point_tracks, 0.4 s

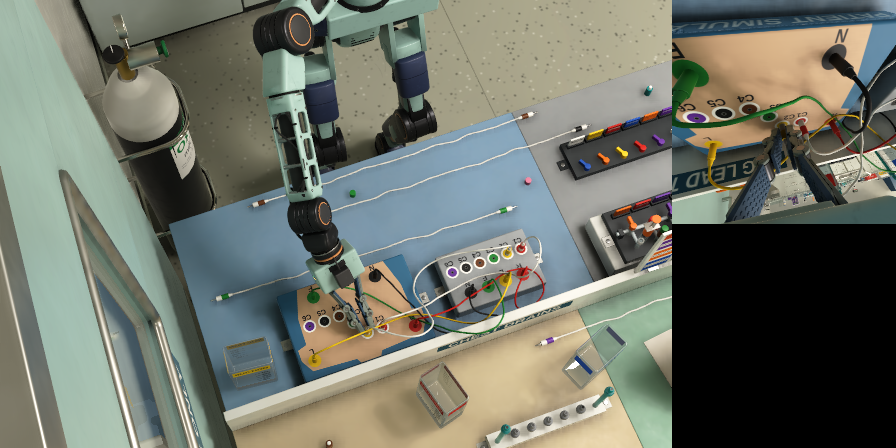R 56 204 1992, 38 78 49, 85 -50 13, 10. Base. Camera 2838, -2 -39 -92
0: (340.2, 277.3, 1.933)
1: (356.1, 324.7, 1.990)
2: (368.2, 317.3, 1.994)
base: (0.000, 0.000, 0.000)

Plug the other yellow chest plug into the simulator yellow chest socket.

0: (340.5, 276.6, 1.932)
1: (353.3, 325.9, 1.987)
2: (371.6, 314.8, 1.993)
